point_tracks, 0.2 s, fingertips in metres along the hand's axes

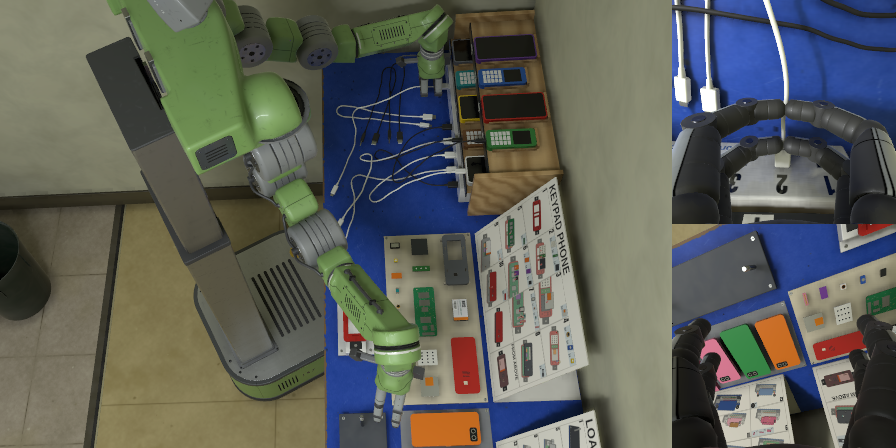R 121 321 1542, 7 46 88, 29 -86 43, 126, tips 18 -74 147, 18 74 147, -18 74 147, -18 -74 147. L 253 -368 2093, 7 46 88, -3 -88 46, 0, tips 18 7 130, 18 -6 131, -18 -8 130, -18 8 130. Base. Camera 2527, -6 -46 -88
0: (395.4, 365.7, 1.436)
1: (385.7, 418.9, 1.510)
2: (404.4, 349.8, 1.573)
3 thumb: (0.018, -0.074, 0.147)
4 index: (0.018, 0.074, 0.147)
5 middle: (-0.018, 0.074, 0.147)
6 ring: (-0.018, -0.074, 0.147)
10: (430.1, 58.6, 1.987)
11: (427.9, 84.4, 2.098)
12: (428.5, 90.4, 2.088)
13 thumb: (0.018, 0.007, 0.130)
14 index: (0.018, -0.006, 0.131)
15 middle: (-0.018, -0.008, 0.130)
16 ring: (-0.018, 0.008, 0.130)
base: (0.000, 0.000, 0.000)

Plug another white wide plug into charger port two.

0: (396.1, 365.6, 1.436)
1: (386.3, 418.9, 1.511)
2: (405.0, 349.8, 1.573)
10: (432.0, 57.9, 1.985)
11: (429.9, 83.6, 2.096)
12: (430.5, 89.6, 2.086)
13 thumb: (0.018, 0.000, 0.126)
14 index: (0.018, 0.004, 0.124)
15 middle: (-0.018, 0.002, 0.124)
16 ring: (-0.018, -0.002, 0.124)
